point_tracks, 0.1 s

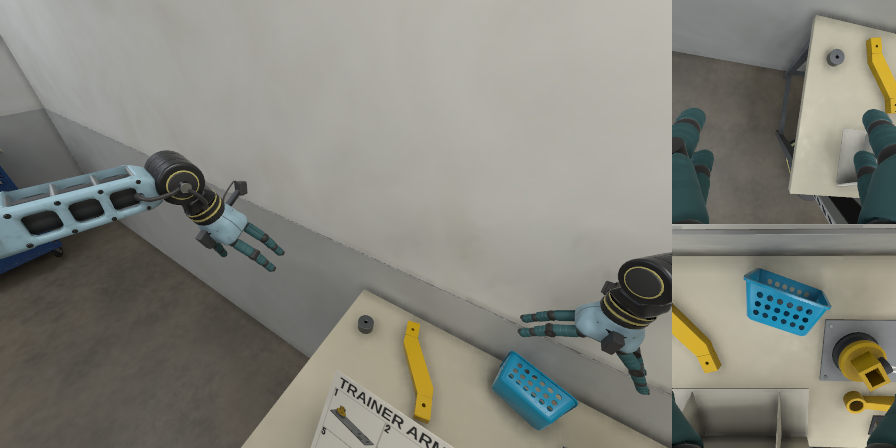R 455 246 539, -1 77 64, 83 36 -43, 112, tips 19 -91 116, 19 91 116, -19 91 115, -19 -91 116. L -182 58 595, 27 58 77, 88 17 -44, 112, tips 19 66 131, 19 -66 131, -19 -66 131, -19 66 131. Base. Head 12 38. Camera 787, 0 -79 -61
0: (614.9, 317.2, 0.462)
1: (535.4, 333.8, 0.567)
2: (617.9, 372.7, 0.511)
3: (0.019, -0.091, 0.116)
4: (0.019, 0.091, 0.116)
5: (-0.019, 0.091, 0.115)
6: (-0.019, -0.091, 0.116)
10: (214.1, 216.3, 0.503)
11: (273.1, 257.4, 0.566)
12: (226.1, 244.3, 0.624)
13: (0.019, 0.066, 0.131)
14: (0.019, -0.066, 0.131)
15: (-0.019, -0.066, 0.131)
16: (-0.019, 0.066, 0.131)
base: (0.000, 0.000, 0.000)
head: (0.217, 0.655)

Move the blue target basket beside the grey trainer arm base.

0: (587.6, 332.4, 0.510)
1: (522.2, 340.3, 0.625)
2: (593.4, 389.3, 0.547)
5: (-0.019, 0.091, 0.116)
10: (214.0, 216.3, 0.503)
11: (273.1, 257.4, 0.566)
12: (226.1, 244.3, 0.624)
